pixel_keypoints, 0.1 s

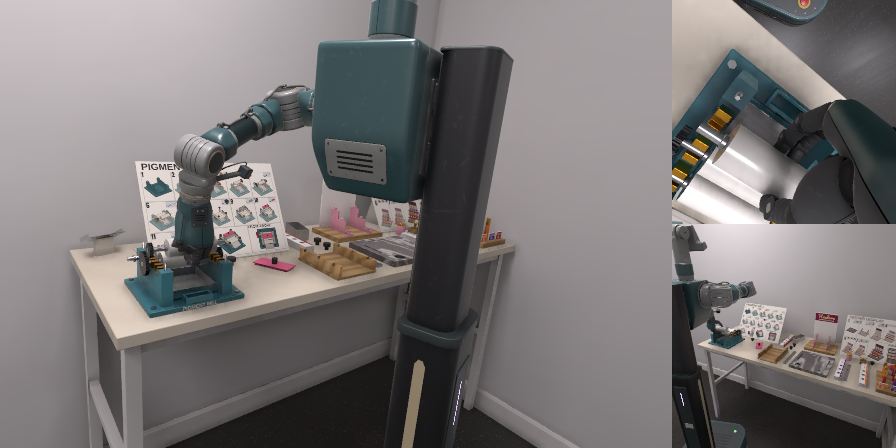R -320 46 894, -56 41 72, 33 91 -26, 33, tips 15 23 124, 23 72 125, 6 71 126, -10 43 56, -22 42 51. Base. Camera 1213, 9 -97 -24

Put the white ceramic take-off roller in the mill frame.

R371507504351528501356551505t503532488i498482495m500482493r500500500l500500500 B500500500
